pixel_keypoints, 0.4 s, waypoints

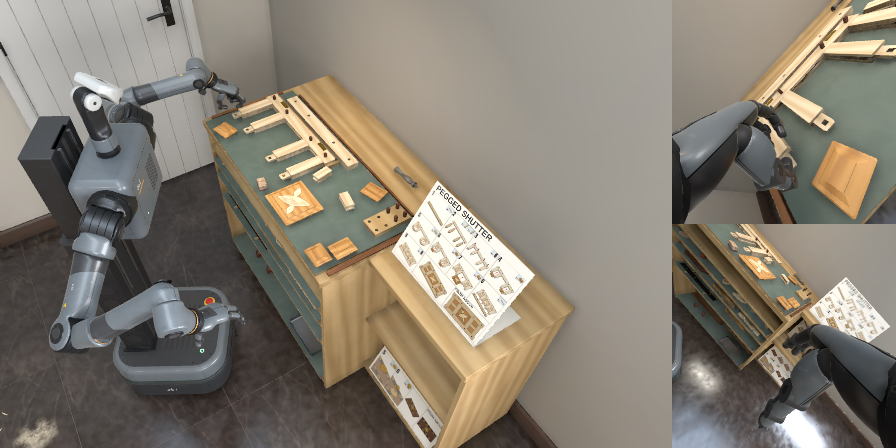R -321 284 1453, 1 65 76, 68 -56 47, 96, tips 17 -13 122, 29 106 123, 6 107 125, -18 107 121. L -423 -474 2205, 2 64 77, -96 23 -17, 18, tips 17 -22 108, 26 -69 109, 6 -44 75, -13 -40 67. Base. Camera 2294, 0 -65 -76

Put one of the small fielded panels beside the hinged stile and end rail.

R372620500t500500500i500500500m500500500r500500500 L385304485388343484393338486t500499500i500500500m500500500r500499500
